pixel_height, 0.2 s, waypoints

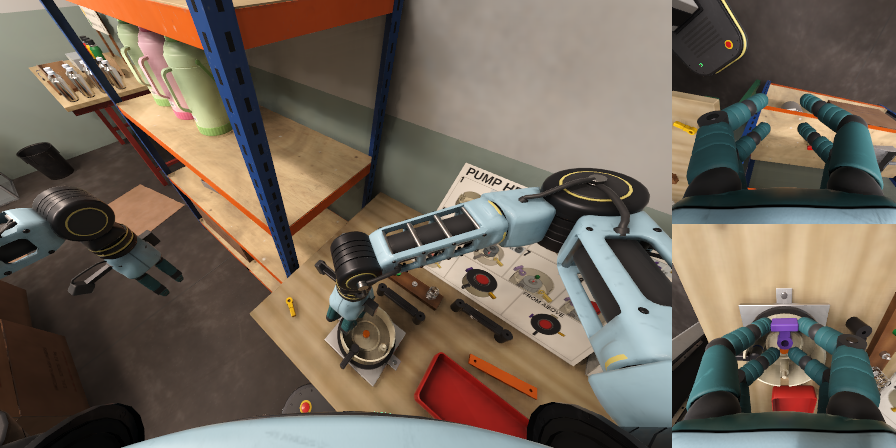R 33 516 168, 2 100 -2, 65 0 76, 24, tips 19 -19 131, 19 21 131, -19 12 129, -19 -13 129. L -386 471 226, 0 100 0, -87 0 48, 32, tips 19 24 131, 19 -24 131, -19 -24 131, -19 24 131. Base. Camera 596, 0 77 64, 100 0 0

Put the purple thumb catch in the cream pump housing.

R349313068499499500485t500505499i500493498m500500500r500500500 L163278126500500500499t500500500i500500500m500500500r500500500 B500500500
